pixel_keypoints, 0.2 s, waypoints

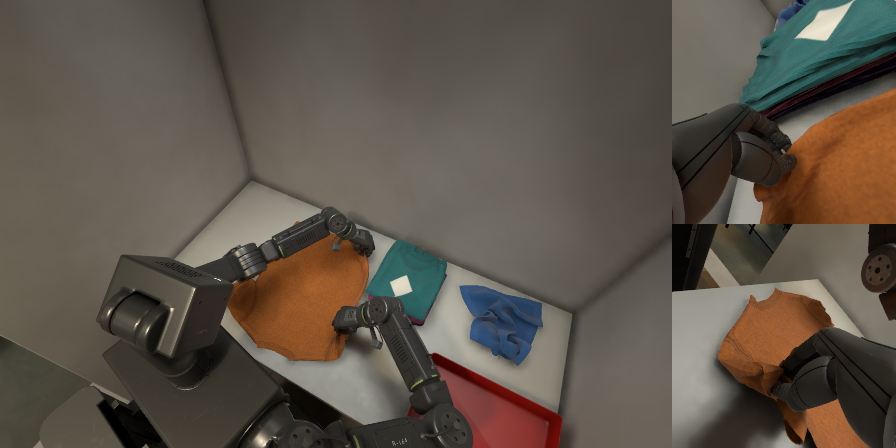R 25 315 1040, -3 62 79, -97 -19 11, 1, tips 13 36 103, 17 50 106, 4 49 105, -11 43 102, -23 44 92. L 95 104 1239, 5 62 78, -100 1 6, 0, tips 15 -38 102, 18 -49 105, 3 -49 104, -10 -44 102, -23 -46 92. Base. Camera 1069, -1 -62 -78

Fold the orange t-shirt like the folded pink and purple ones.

R500623487500650489496648488t501516493i500486494m500495498r500500500l500500500 L525508494521540494527540494t500488494i499512495m501504498r500500500l500500500 B500500500
